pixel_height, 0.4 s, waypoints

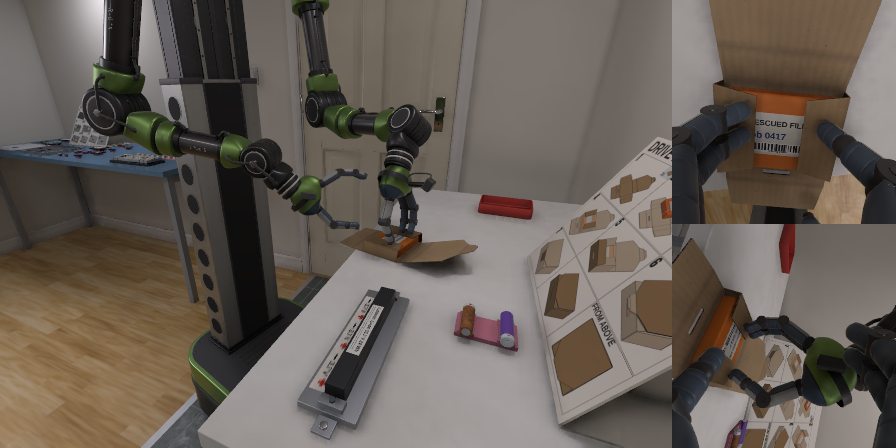R 43 249 741, 97 17 14, 13 -95 27, 100, tips 0 -59 146, 12 58 147, -12 58 147. L 138 310 692, 9 99 -5, -63 2 -78, 54, tips 0 36 145, 12 -35 147, -12 -35 147. Base. Camera 355, -1 38 92, 100 2 0

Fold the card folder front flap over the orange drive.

R346208079522550506501t500500500i500500500m500500500 L398232043500500500501t500501501i500500500m500498500 B500500500
